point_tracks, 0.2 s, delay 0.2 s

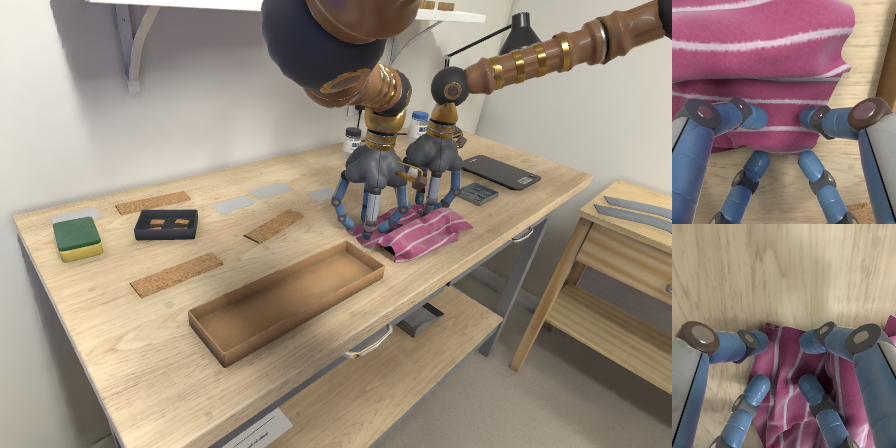R 212 -46 988, -10 85 51, -3 51 -86, 50, tips 0 -35 179, 35 0 179, 0 35 179, -35 0 179. L 67 -1 882, -11 86 51, -3 51 -86, 49, tips 0 34 179, 35 0 178, 0 -35 178, -35 0 179. Base. Camera 1367, 10 -85 -51
0: (432.1, 158.5, 0.927)
1: (418.9, 197.6, 1.018)
2: (423.3, 211.0, 0.958)
3: (0.000, -0.035, 0.179)
4: (0.035, 0.000, 0.179)
5: (0.000, 0.035, 0.179)
6: (-0.035, 0.000, 0.179)
10: (374.0, 172.5, 0.821)
11: (365.9, 231.0, 0.852)
12: (364.9, 215.0, 0.911)
13: (0.000, 0.034, 0.179)
14: (0.035, 0.000, 0.178)
15: (0.000, -0.035, 0.178)
16: (-0.035, 0.000, 0.179)
base: (0.000, 0.000, 0.000)

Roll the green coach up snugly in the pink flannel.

0: (431.4, 162.1, 0.930)
1: (418.3, 200.7, 1.022)
2: (422.6, 214.3, 0.961)
3: (0.000, -0.034, 0.178)
10: (373.4, 176.5, 0.824)
11: (365.4, 234.7, 0.855)
12: (364.4, 218.2, 0.916)
13: (0.000, 0.035, 0.179)
15: (0.000, -0.035, 0.179)
